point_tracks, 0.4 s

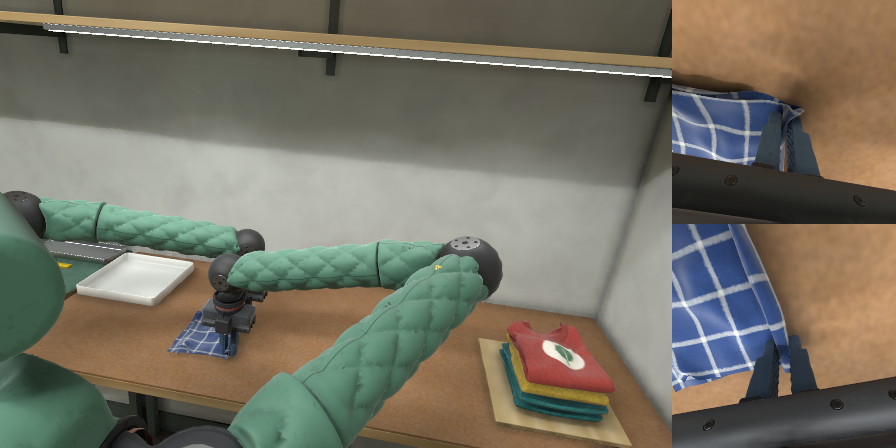R -253 295 1065, -10 90 42, 98 15 -10, 12. L -245 253 1181, -11 95 29, 98 15 -11, 8. Base. Camera 680, 7 -93 -35
0: (228.2, 305.9, 1.015)
1: (221.9, 346.4, 1.067)
2: (234.8, 348.9, 1.063)
10: (244.4, 277.7, 1.146)
11: (247.0, 320.4, 1.180)
12: (236.7, 318.5, 1.183)
base: (0.000, 0.000, 0.000)

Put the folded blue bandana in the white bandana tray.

0: (227.8, 305.1, 1.013)
1: (222.5, 345.9, 1.065)
2: (233.3, 348.0, 1.062)
10: (244.1, 276.8, 1.147)
11: (246.5, 319.5, 1.180)
12: (236.4, 317.7, 1.183)
